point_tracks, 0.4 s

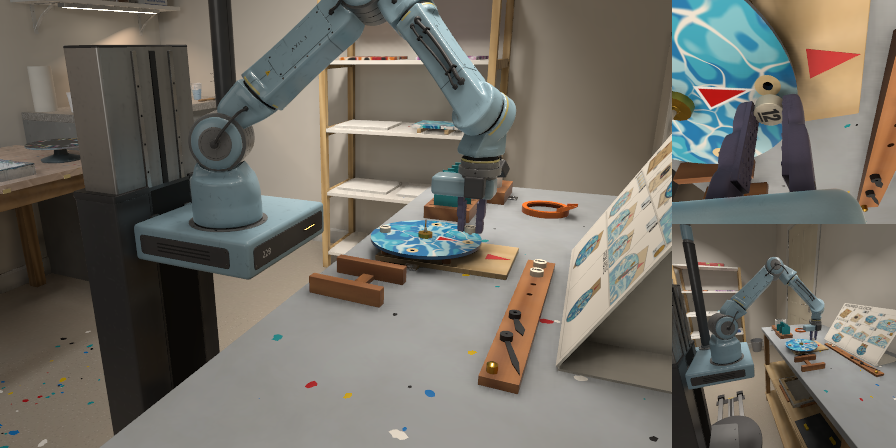R 244 3 965, 1 95 31, 90 12 -41, 19. Base. Camera 364, -1 -95 -30
0: (479.6, 156.3, 0.929)
1: (463.9, 223.2, 0.973)
2: (486.4, 225.9, 0.957)
base: (0.000, 0.000, 0.000)

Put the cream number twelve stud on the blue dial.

0: (477.8, 158.8, 0.933)
1: (467.5, 225.8, 0.974)
2: (479.0, 227.2, 0.966)
